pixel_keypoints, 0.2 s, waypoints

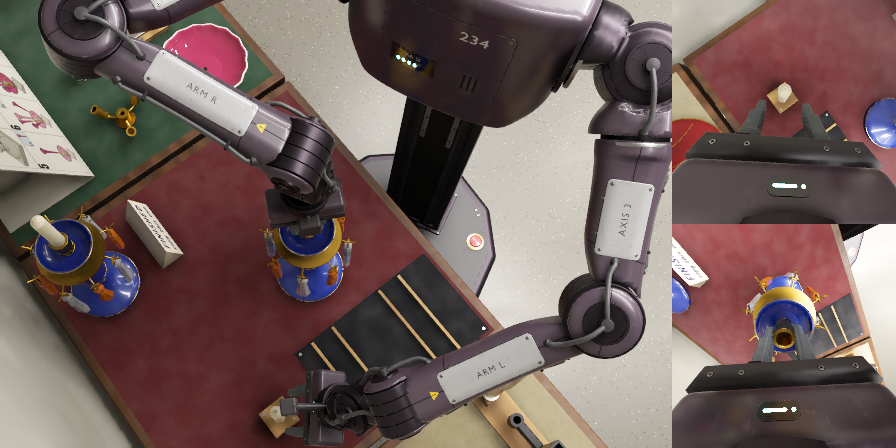R -46 1 1183, -2 33 95, 98 -17 8, 28. L -67 308 1225, -51 26 82, 4 -94 32, 50. Base. Camera 1387, 2 -33 -95

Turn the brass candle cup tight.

R468459500451497502489502498 L495772500459746500457811500
